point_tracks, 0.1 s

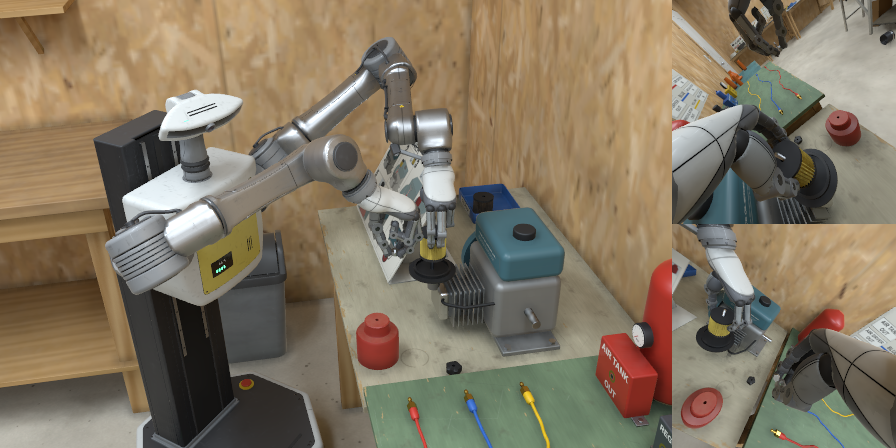R 111 46 1342, 5 87 50, 99 -10 8, 7, tips 16 37 134, 26 60 135, 7 60 135, -11 46 60. L 210 23 1547, 5 86 50, -4 -50 86, 50, tips 13 -14 134, 26 -81 135, 7 -81 135, -11 -47 60. Base. Camera 1045, -5 -86 -50
0: (393.6, 190.8, 1.282)
1: (387.2, 248.5, 1.341)
2: (401.4, 246.9, 1.343)
3: (0.016, 0.037, 0.134)
4: (0.026, 0.060, 0.135)
5: (0.007, 0.060, 0.135)
6: (-0.011, 0.046, 0.060)
10: (432.9, 184.3, 1.487)
11: (429.6, 225.6, 1.578)
12: (434.8, 242.3, 1.517)
13: (0.013, -0.014, 0.134)
14: (0.026, -0.081, 0.135)
15: (0.007, -0.081, 0.135)
16: (-0.011, -0.047, 0.060)
base: (0.000, 0.000, 0.000)

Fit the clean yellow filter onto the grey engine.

0: (393.6, 190.8, 1.282)
1: (389.0, 248.2, 1.341)
2: (399.5, 247.1, 1.343)
3: (0.012, 0.052, 0.129)
4: (0.024, 0.052, 0.133)
5: (0.007, 0.053, 0.132)
10: (432.8, 186.5, 1.489)
11: (430.0, 229.3, 1.574)
12: (434.1, 242.5, 1.526)
13: (0.010, -0.033, 0.131)
14: (0.024, -0.072, 0.134)
15: (0.007, -0.072, 0.133)
